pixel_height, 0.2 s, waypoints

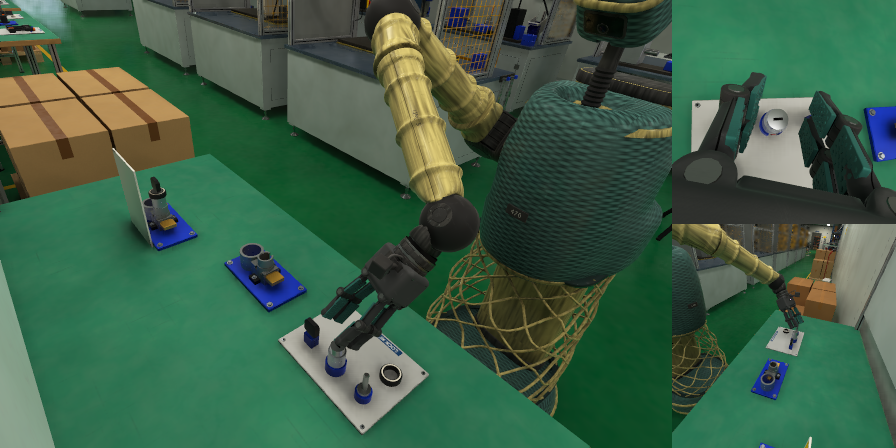R 50 494 433, -62 75 -23, -39 -4 92, 45. Camera 616, 4 57 82, 100 -7 0

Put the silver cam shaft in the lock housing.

R356338121499481497500
